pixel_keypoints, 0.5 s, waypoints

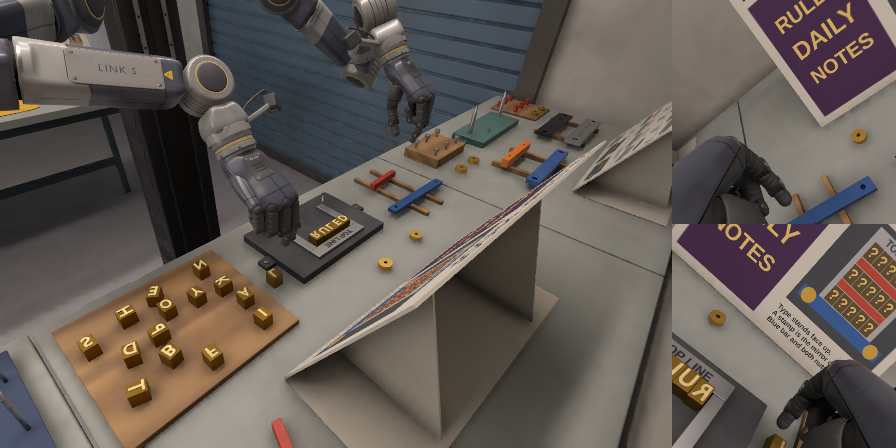R -95 15 613, -5 80 59, 78 40 -48, 14, tips 15 26 124, 15 67 125, 7 44 71, -10 40 64, -22 40 57. L 139 -184 779, -5 81 59, -76 -41 51, 13, tips 15 -27 124, 15 -66 126, 6 -44 75, -10 -40 66, -21 -39 60. Base. Camera 1305, 5 -81 -59

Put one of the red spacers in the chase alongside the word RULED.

R357455387362551404379569398t500500500i500500500m500500503r500500502l501499502 L559316590544392583558400581t500500500i500499500m500500500r500501500l500500500 B500500500
